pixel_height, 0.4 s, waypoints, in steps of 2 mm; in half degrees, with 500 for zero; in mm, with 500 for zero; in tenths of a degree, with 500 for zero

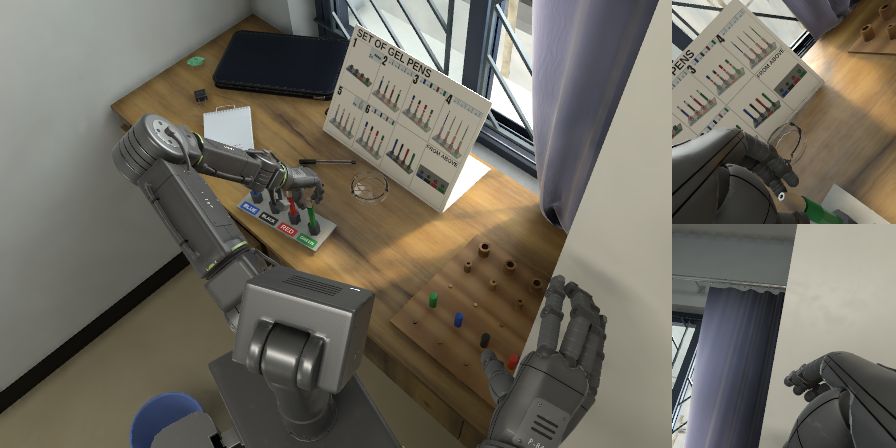R 124 525 249, 10 42 90, 58 -76 30, 81, tips 13 -10 103, 18 89 104, 3 90 105, -11 90 102, -24 88 86. L -155 1153 870, 1 100 0, -81 1 -59, 20, tips 13 -23 105, 21 -56 106, 5 -55 105, -8 -34 55, -18 -33 48. Base. Camera 2165, -7 82 57, 100 8 0

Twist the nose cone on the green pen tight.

R523325820500500500500t500500500 L308201506499394500495t499496500i499505500m500503500r500500499l501500502 B500500500
